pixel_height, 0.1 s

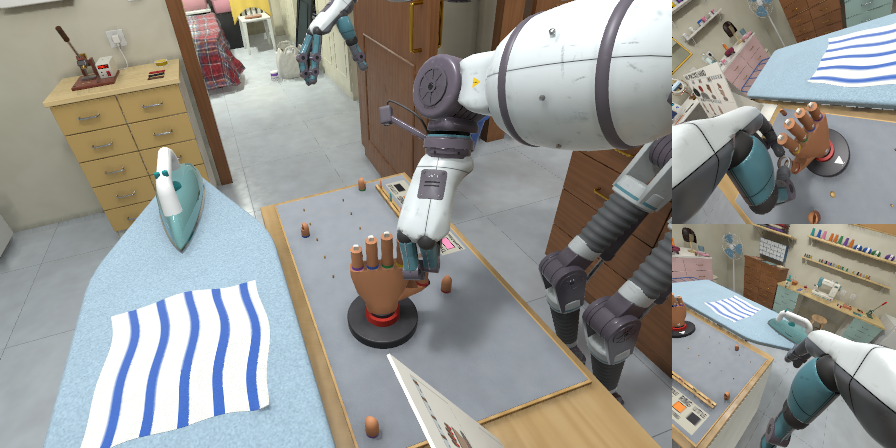R -27 306 1046, 12 97 -23, -89 0 -45, 119, tips 21 -14 152, 30 130 154, 6 130 154. L 96 437 471, 10 99 11, 38 -14 91, 8, tips 24 -37 133, 27 -75 135, 9 -56 78. Camera 573, -6 60 80, 100 10 0

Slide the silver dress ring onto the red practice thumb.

R336069267t500500500i500500500m500500500 L425264131499500499492t501494498i501505498m500500501
